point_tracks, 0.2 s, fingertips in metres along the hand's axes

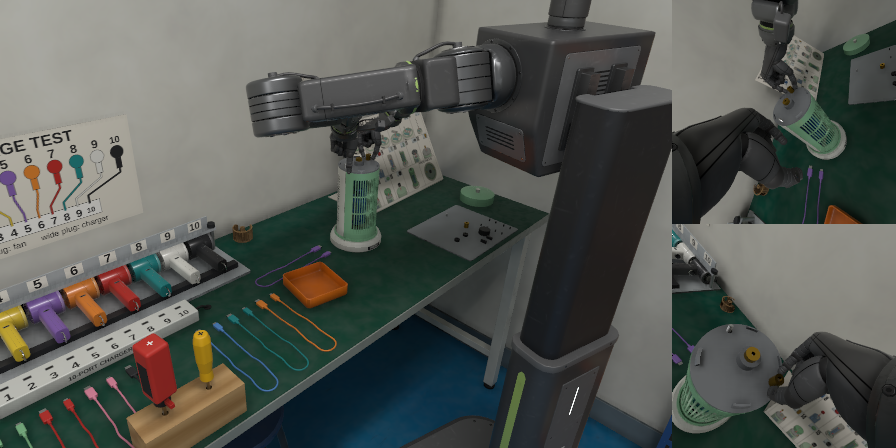R 89 -196 1466, -4 88 47, -84 -29 47, 11, tips 13 21 105, 13 53 106, 6 37 64, -8 35 56, -18 34 50. L 32 -145 1285, -1 87 48, -1 48 -87, 23, tips 13 -15 104, 13 -64 105, 6 -37 62, -8 -33 55, -18 -33 50. Base. Camera 1582, 2 -88 -48
0: (369.7, 111.3, 1.410)
1: (371.6, 154.6, 1.459)
2: (361.9, 152.1, 1.474)
3 thumb: (0.013, 0.021, 0.105)
4 index: (0.013, 0.053, 0.106)
5 middle: (0.006, 0.037, 0.064)
6 ring: (-0.008, 0.035, 0.056)
7 little: (-0.018, 0.034, 0.050)
10: (349.0, 116.5, 1.227)
11: (348.1, 167.4, 1.266)
12: (347.9, 160.7, 1.304)
13 thumb: (0.013, -0.015, 0.104)
14 index: (0.013, -0.064, 0.105)
15 middle: (0.006, -0.037, 0.062)
16 ring: (-0.008, -0.033, 0.055)
17 little: (-0.018, -0.033, 0.050)
base: (0.000, 0.000, 0.000)

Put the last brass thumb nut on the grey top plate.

0: (369.7, 111.3, 1.410)
1: (371.3, 154.5, 1.459)
2: (362.1, 152.1, 1.473)
3 thumb: (0.013, 0.023, 0.105)
4 index: (0.013, 0.055, 0.106)
5 middle: (0.006, 0.036, 0.063)
6 ring: (-0.008, 0.034, 0.055)
7 little: (-0.018, 0.033, 0.050)
10: (349.0, 116.5, 1.226)
11: (348.1, 167.5, 1.265)
12: (347.8, 160.7, 1.303)
13 thumb: (0.012, -0.015, 0.104)
17 little: (-0.017, -0.032, 0.049)
